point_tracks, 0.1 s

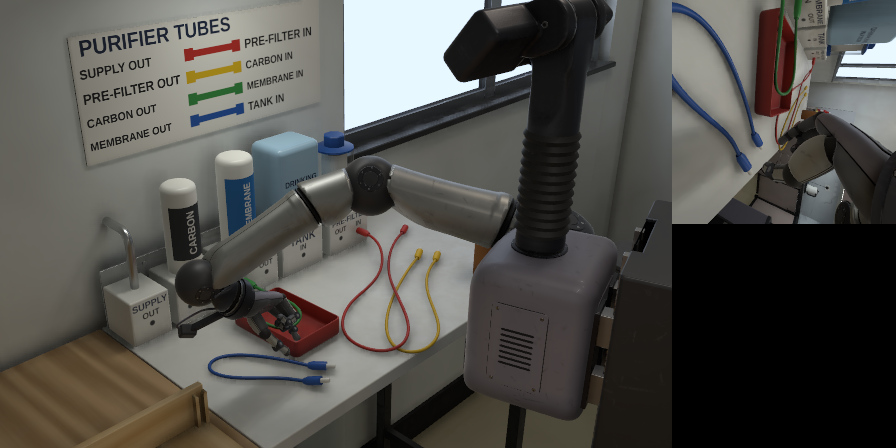R -75 192 1241, 60 79 14, 33 -40 85, 19, tips 13 17 104, 13 61 105, 5 37 62, -9 34 55. Base. Camera 767, -1 -91 -42
0: (243.5, 283.7, 1.224)
1: (284.1, 347.3, 1.224)
2: (293.2, 334.5, 1.258)
3: (0.013, 0.017, 0.104)
4: (0.013, 0.061, 0.105)
5: (0.005, 0.037, 0.062)
6: (-0.009, 0.034, 0.055)
base: (0.000, 0.000, 0.000)

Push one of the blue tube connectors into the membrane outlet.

0: (249.5, 295.3, 1.229)
1: (288.5, 359.9, 1.225)
2: (298.8, 346.9, 1.258)
5: (0.005, 0.037, 0.061)
